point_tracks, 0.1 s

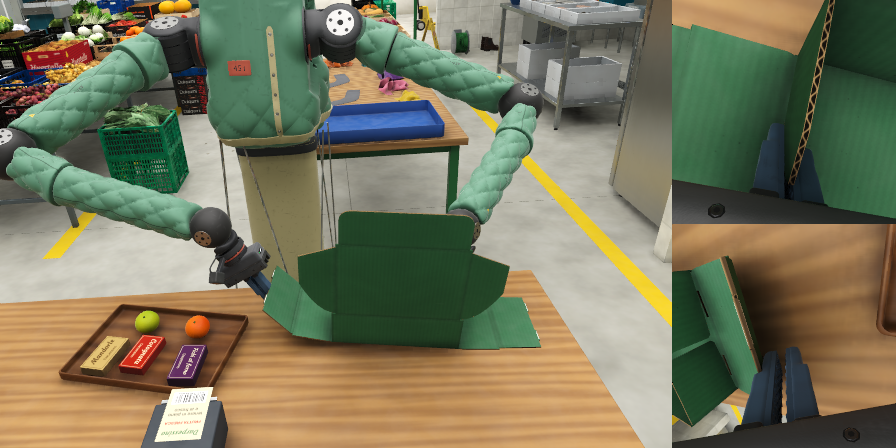R -153 163 1178, 55 75 37, -83 46 32, 6. L 264 217 1155, -4 99 12, -100 -4 5, 3. Base. Camera 778, -6 -88 -48
0: (235.5, 256.3, 1.134)
1: (272.7, 291.8, 1.174)
2: (263.8, 296.4, 1.182)
10: (456.0, 267.0, 1.140)
11: (447.5, 319.2, 1.155)
12: (457.6, 319.7, 1.154)
base: (0.000, 0.000, 0.000)

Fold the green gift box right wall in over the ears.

0: (246.1, 248.3, 1.123)
1: (289.8, 280.3, 1.156)
2: (272.4, 290.7, 1.173)
10: (450.7, 269.4, 1.145)
11: (444.9, 321.6, 1.160)
12: (453.9, 321.8, 1.158)
base: (0.000, 0.000, 0.001)
